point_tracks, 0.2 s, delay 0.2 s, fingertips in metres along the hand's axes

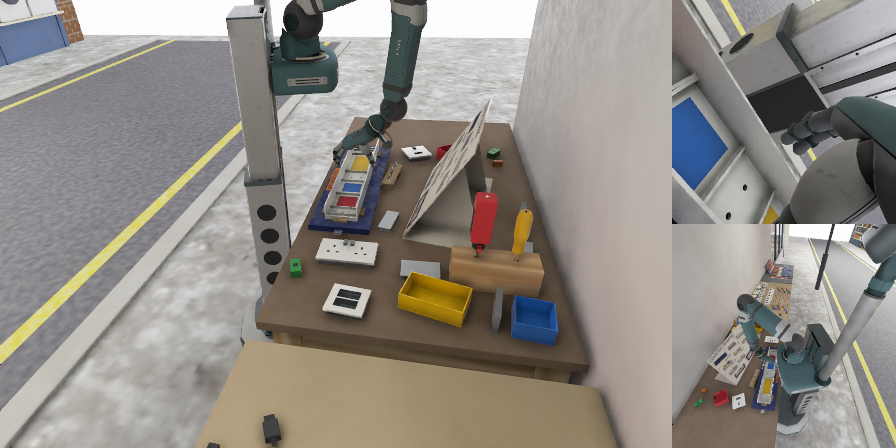R 61 -192 1418, 8 61 79, -98 -8 16, 96, tips 15 -11 123, 24 103 124, 6 105 126. Base. Camera 688, -3 -84 -54
0: (352.8, 132.7, 1.324)
1: (372.8, 163.2, 1.409)
2: (336.4, 161.0, 1.427)
3 thumb: (0.015, -0.011, 0.123)
4 index: (0.024, 0.103, 0.124)
5 middle: (0.006, 0.105, 0.126)
base: (0.000, 0.000, 0.000)

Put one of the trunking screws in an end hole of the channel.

0: (360.9, 118.9, 1.303)
1: (375.6, 146.7, 1.399)
2: (350.6, 149.5, 1.403)
3 thumb: (0.015, 0.011, 0.124)
4 index: (0.024, 0.078, 0.125)
5 middle: (0.006, 0.084, 0.125)
